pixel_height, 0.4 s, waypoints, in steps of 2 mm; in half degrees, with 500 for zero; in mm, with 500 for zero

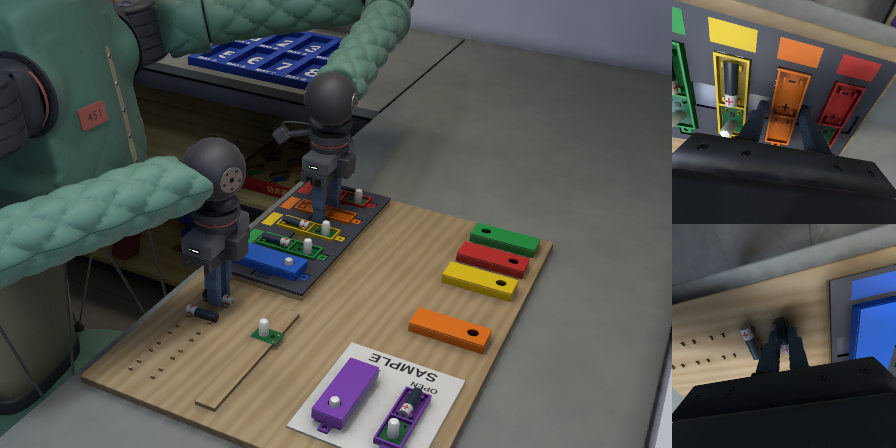R -146 732 1038, 0 100 1, 43 -1 90, 13. L 13 725 1294, 0 100 0, 44 0 90, 45. Camera 1579, 2 50 86, 100 -4 0

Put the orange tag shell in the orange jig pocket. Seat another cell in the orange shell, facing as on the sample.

R218285429499500500495 L326203432500500500499
